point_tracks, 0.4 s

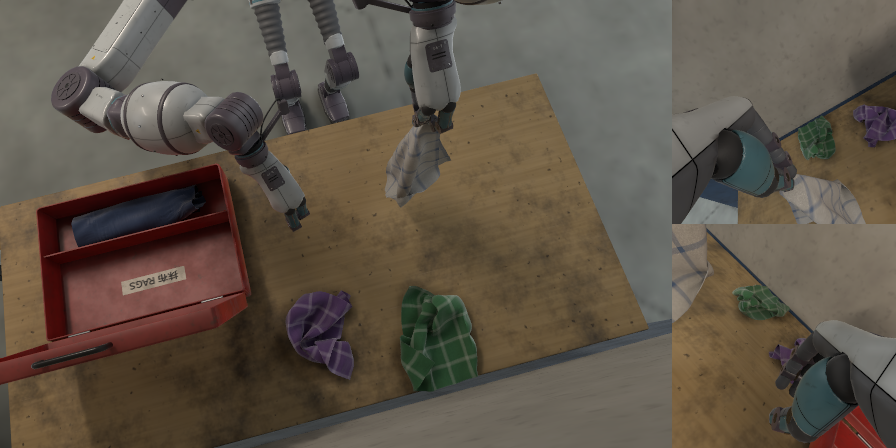R -101 -40 1103, 2 29 96, 53 80 -26, 25, tips 21 35 153, 30 81 155, 5 81 155. L 147 -184 854, 4 30 95, -30 -91 29, 0, tips 20 -50 154, 30 -61 154, 5 -65 155. Base. Camera 2020, -4 -29 -96
0: (282.4, 184.7, 0.988)
1: (284.0, 196.5, 1.109)
2: (294.5, 213.0, 1.097)
3: (0.021, 0.035, 0.153)
4: (0.030, 0.081, 0.155)
5: (0.005, 0.081, 0.155)
10: (431.1, 74.5, 0.740)
11: (419.1, 110.3, 0.857)
12: (423.2, 120.2, 0.851)
13: (0.020, -0.050, 0.154)
14: (0.030, -0.061, 0.154)
15: (0.005, -0.065, 0.155)
base: (0.000, 0.000, 0.000)

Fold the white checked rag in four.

0: (282.6, 184.6, 0.988)
1: (284.1, 196.4, 1.109)
2: (294.7, 212.9, 1.097)
10: (431.1, 74.4, 0.739)
11: (419.1, 110.3, 0.857)
12: (423.2, 120.2, 0.851)
13: (0.025, -0.087, 0.139)
14: (0.028, -0.040, 0.144)
15: (0.007, -0.053, 0.149)
